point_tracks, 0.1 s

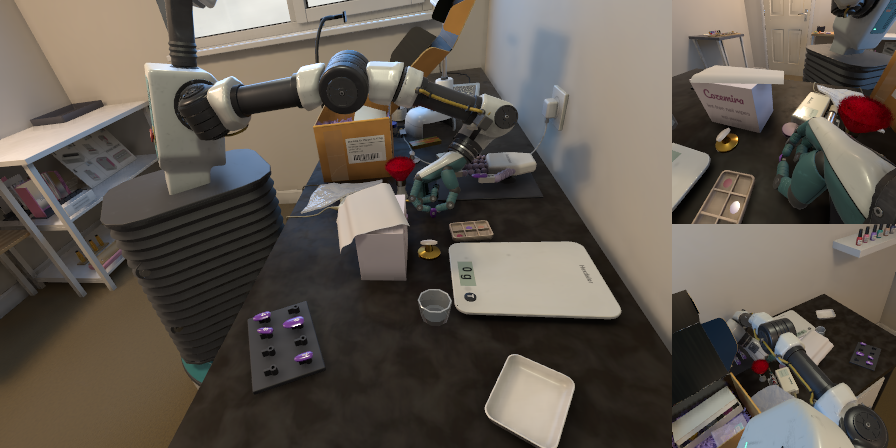R 207 -21 759, -2 100 -2, -97 -1 23, 1, tips 17 34 106, 18 58 108, 6 44 68, -10 41 60, -21 40 55. Base. Camera 1195, -16 -82 -55
0: (432.4, 157.4, 0.762)
1: (437.0, 213.3, 0.757)
2: (426.7, 213.3, 0.762)
3: (0.017, 0.034, 0.106)
4: (0.018, 0.058, 0.108)
5: (0.006, 0.044, 0.068)
6: (-0.010, 0.041, 0.060)
7: (-0.021, 0.040, 0.055)
base: (0.000, 0.000, 0.000)

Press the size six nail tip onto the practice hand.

0: (431.4, 157.9, 0.760)
1: (435.8, 214.0, 0.760)
2: (426.0, 214.0, 0.765)
3: (0.018, 0.036, 0.104)
4: (0.019, 0.055, 0.107)
5: (0.006, 0.044, 0.067)
